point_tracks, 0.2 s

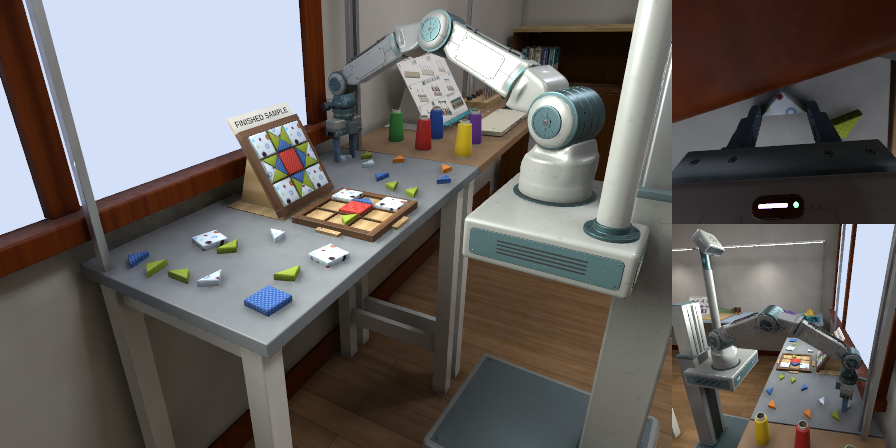R 29 -214 1539, 4 91 41, 73 -30 61, 55. Base. Camera 1300, -4 -91 -41
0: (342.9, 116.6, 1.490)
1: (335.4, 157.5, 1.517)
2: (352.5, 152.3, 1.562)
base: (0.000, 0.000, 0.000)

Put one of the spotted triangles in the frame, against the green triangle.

0: (342.6, 111.6, 1.481)
1: (336.2, 152.4, 1.511)
2: (351.3, 148.1, 1.550)
